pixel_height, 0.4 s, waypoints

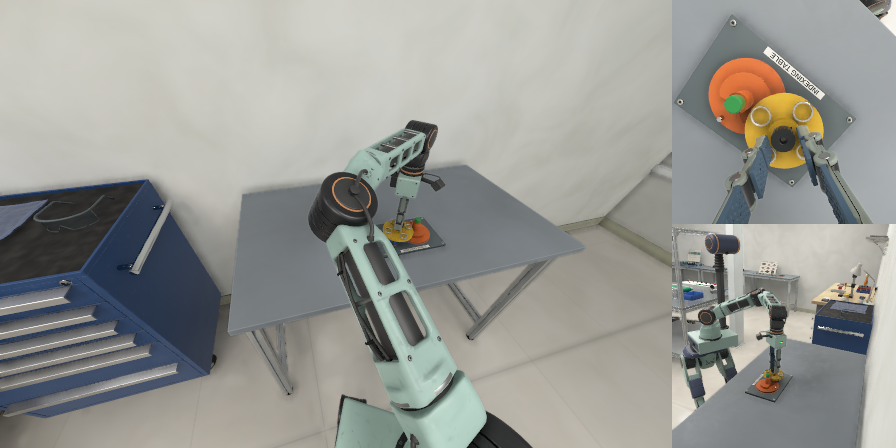R 214 490 570, 1 100 0, -37 0 -93, 35. Base. Head 15 42. Camera 575, 0 66 75, 100 0 0

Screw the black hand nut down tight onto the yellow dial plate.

R399219085499397500500 B500500500
